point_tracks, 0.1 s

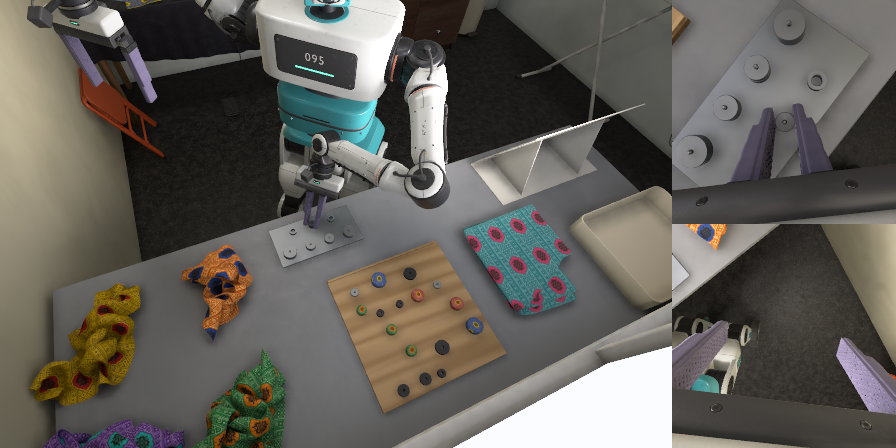R -465 -299 779, -5 52 85, -94 -31 14, 128. L -73 -6 1080, -19 80 57, -93 -33 15, 22. Base. Camera 954, 5 -52 -85
0: (92.1, 32.2, 0.677)
1: (151.0, 94.7, 0.769)
2: (92.9, 77.3, 0.789)
10: (317.0, 187.2, 1.011)
11: (304.4, 218.9, 1.083)
12: (317.1, 223.4, 1.077)
base: (0.000, 0.000, 0.000)

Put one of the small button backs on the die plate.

0: (92.1, 32.4, 0.677)
1: (151.0, 94.9, 0.769)
2: (92.8, 77.5, 0.790)
10: (317.0, 187.7, 1.013)
11: (302.9, 218.7, 1.085)
12: (318.6, 224.3, 1.077)
